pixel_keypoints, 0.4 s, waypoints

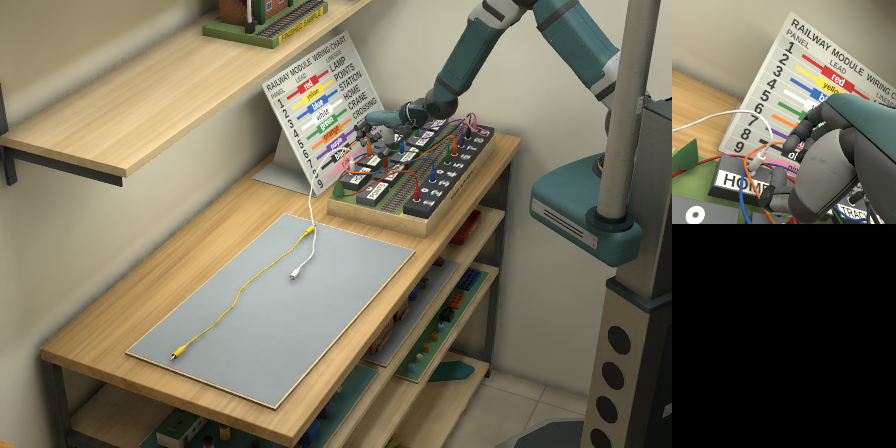R 75 -171 2487, -34 78 53, -68 -59 43, 11, tips 17 29 106, 18 65 108, 6 44 74. Base. Camera 2102, 0 -85 -52

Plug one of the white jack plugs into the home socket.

R556327514533397503527384508t500500500i500501499m500500500 B500500500
